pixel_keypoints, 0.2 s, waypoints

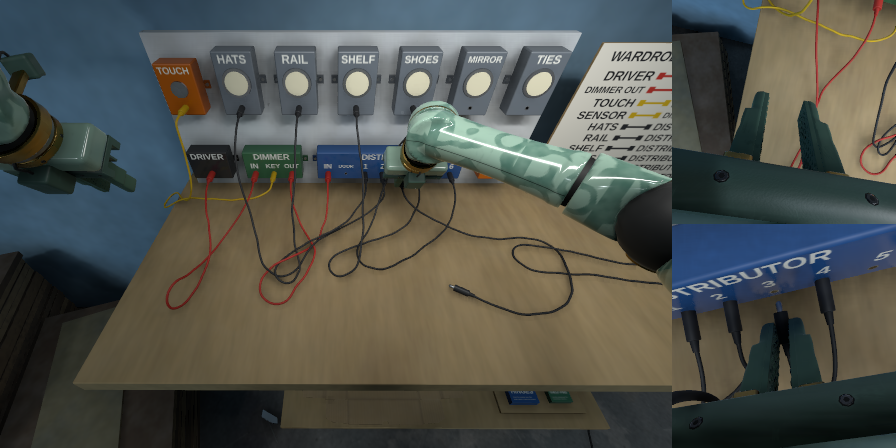R 146 -94 666, -1 22 98, 100 2 1, 10. L -319 -59 434, -1 24 97, 100 1 1, 27. Base. Head 0 45. Camera 468, 0 -71 -71

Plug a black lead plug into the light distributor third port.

R579398509560433508569432508 L199375500 B500500500
